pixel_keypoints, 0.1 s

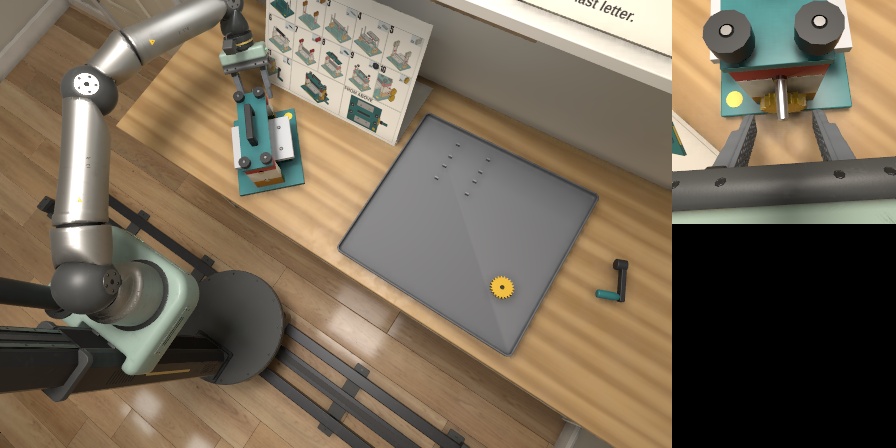R -204 -332 1077, 20 79 58, -98 19 9, 56. Base. Camera 958, -14 -29 -95

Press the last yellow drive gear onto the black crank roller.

R398211461 B500500500
